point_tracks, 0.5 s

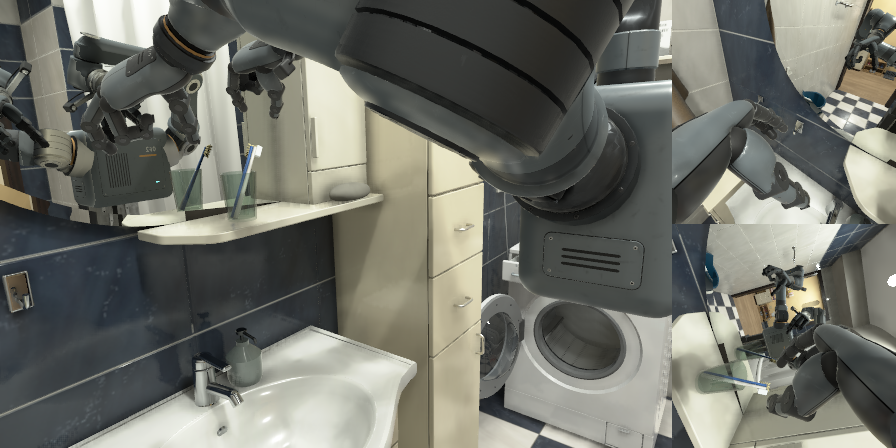R -132 -203 772, -2 57 82, -91 -35 22, 24, tips 17 19 124, 26 74 125, 6 44 75, -13 41 66. L -237 -112 577, -11 62 78, 97 -10 21, 83, tips 17 3 124, 28 -96 125, 6 -97 125, -13 -41 67. Camera 1395, -5 -98 -21
0: (248.4, 41.8, 0.674)
1: (269.1, 108.7, 0.767)
2: (246.9, 101.1, 0.777)
3: (0.017, 0.019, 0.124)
4: (0.026, 0.074, 0.125)
5: (0.006, 0.044, 0.075)
6: (-0.013, 0.041, 0.066)
10: (126.6, 49.6, 0.483)
11: (192.3, 133.3, 0.588)
12: (107.0, 137.8, 0.566)
13: (0.017, 0.003, 0.124)
14: (0.028, -0.096, 0.125)
15: (0.006, -0.097, 0.125)
16: (-0.013, -0.041, 0.067)

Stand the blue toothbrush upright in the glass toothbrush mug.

done
